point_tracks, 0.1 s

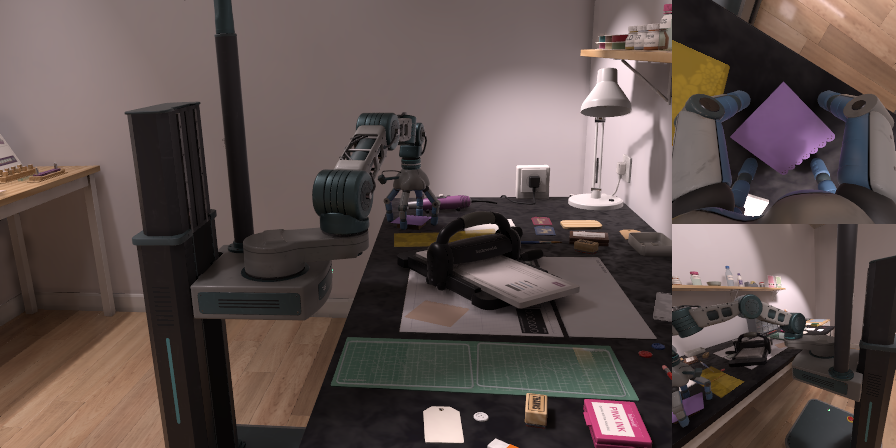R 235 -17 1910, 5 96 27, 45 -26 86, 122, tips 0 -70 158, 70 0 158, 0 70 158, -70 0 158. Base. Camera 534, -5 -96 -27
0: (410.3, 179.5, 1.878)
1: (402.8, 223.5, 1.849)
2: (418.5, 211.9, 1.971)
3: (0.000, -0.070, 0.158)
4: (0.070, 0.000, 0.158)
5: (0.000, 0.070, 0.158)
6: (-0.070, 0.000, 0.158)
base: (0.000, 0.000, 0.000)

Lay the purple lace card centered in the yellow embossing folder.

0: (410.2, 179.8, 1.878)
1: (402.7, 223.9, 1.850)
2: (418.4, 212.0, 1.971)
3: (0.000, -0.071, 0.158)
4: (0.071, 0.000, 0.158)
5: (0.000, 0.071, 0.158)
6: (-0.071, 0.000, 0.158)
